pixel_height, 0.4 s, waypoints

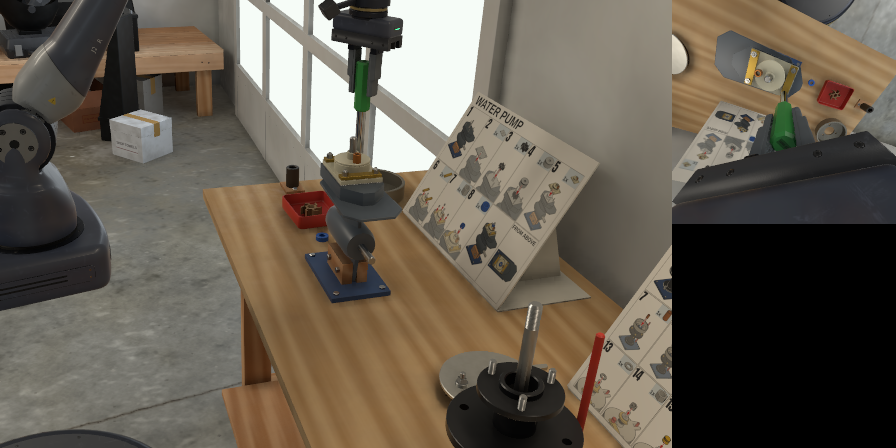R 62 355 1282, -1 100 0, -83 -1 56, 25. Base. Camera 700, 2 43 90, 100 -4 0

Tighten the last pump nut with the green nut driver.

R362082352499550500475 B500500500
